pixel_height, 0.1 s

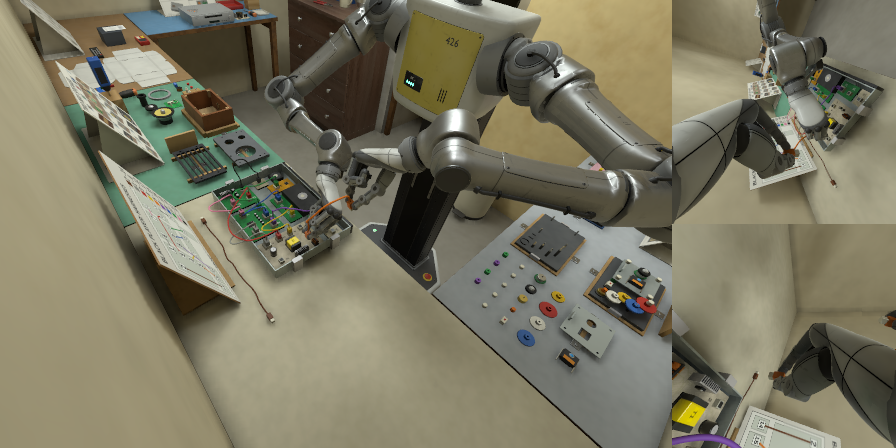R -25 613 520, -60 67 -44, 57 -2 -82, 0, tips 17 40 134, 17 61 135, 7 48 68, -12 46 60. L 70 445 473, -44 84 -32, 61 2 -80, 0, tips 17 -40 134, 19 -62 135, 7 -49 67, -12 -47 60. Base. Camera 760, 5 74 67, 100 -7 0

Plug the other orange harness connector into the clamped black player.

R310220153499496500500t506539478i509460476m500500500r500500500 L355209274495496509501t507470486i505530484m500500500r500500500
